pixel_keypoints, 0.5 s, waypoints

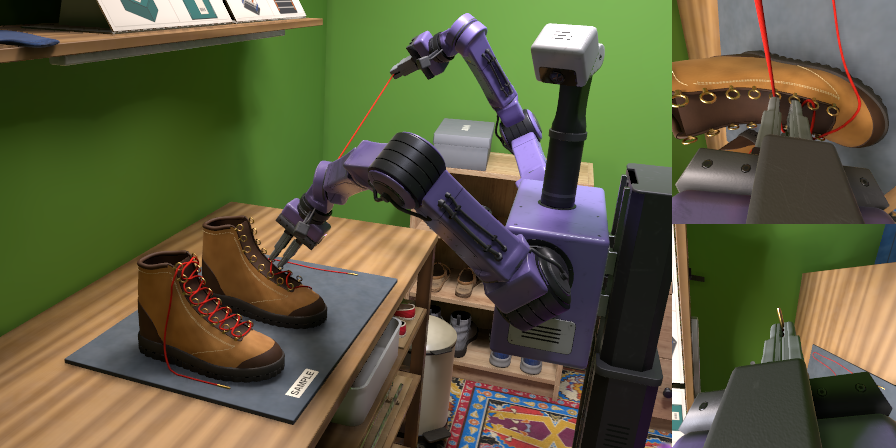R 151 -376 1651, -68 23 70, 61 71 36, 3. L -116 68 1396, -53 71 46, 77 63 -9, 12. Base. Camera 671, 4 -94 -34

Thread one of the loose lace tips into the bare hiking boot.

R600237502560263503564272501 L473486500 B500500499
